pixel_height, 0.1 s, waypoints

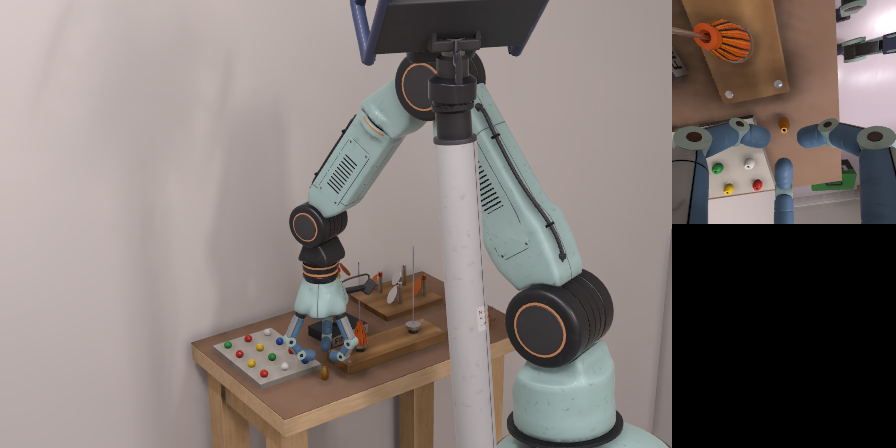R -42 892 1663, 1 100 -1, -13 0 -99, 29, tips 0 -23 133, 19 11 133, -19 11 133. Base. Camera 937, -1 36 93, 100 2 0

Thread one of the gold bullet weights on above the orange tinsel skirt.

R323360036501497501501t500500500i500499500m500500500 B500500500
